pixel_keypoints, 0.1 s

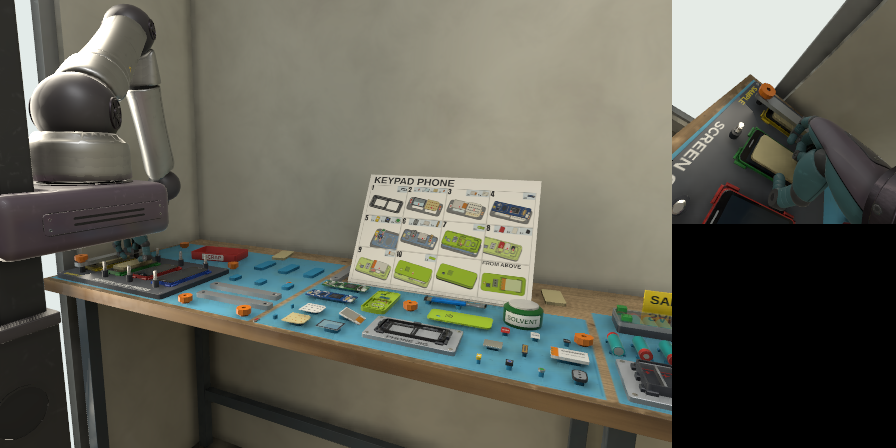R -536 100 1133, -1 98 18, -90 -9 43, 30, tips 16 16 107, 16 78 108, 6 43 73, -10 41 64, -21 39 58. Base. Camera 1130, 2 -99 -17

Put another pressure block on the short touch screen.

R298461495309530501298527498t500500500i500500500m500501501r500500501l500500500 B500500500
